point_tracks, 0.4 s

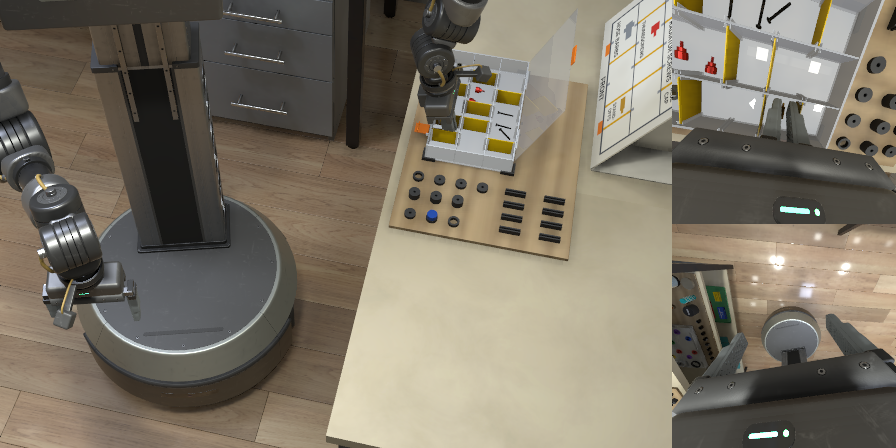R -382 146 1600, -1 57 82, -100 6 -5, 110. L 229 -191 1984, 25 60 76, -22 80 -56, 9. Base. Camera 1554, 1 -57 -82
0: (82.2, 274.3, 1.501)
1: (138.0, 311.0, 1.603)
2: (56.5, 316.5, 1.596)
10: (439.4, 85.1, 1.893)
11: (448.4, 133.0, 1.976)
12: (450.7, 122.2, 1.992)
base: (0.000, 0.000, 0.000)

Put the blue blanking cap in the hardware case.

10: (440.4, 77.6, 1.874)
11: (449.5, 126.3, 1.957)
12: (451.8, 115.3, 1.974)
